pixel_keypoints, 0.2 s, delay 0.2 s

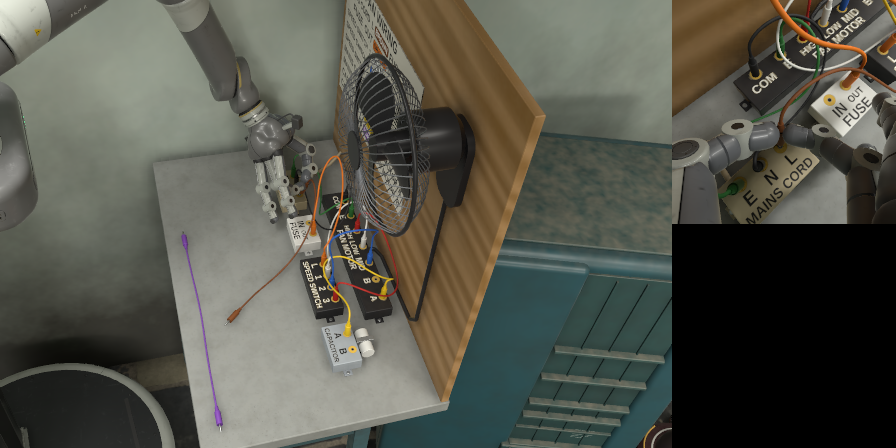R -69 -83 1647, 54 77 34, -49 61 -62, 3, tips 0 -17 159, 30 94 177, 0 9 162, -30 94 177. Base. Camera 1211, 7 -68 -73

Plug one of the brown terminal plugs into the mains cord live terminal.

R439374495464439504460446506t500517489i500500500m500475482r500500500
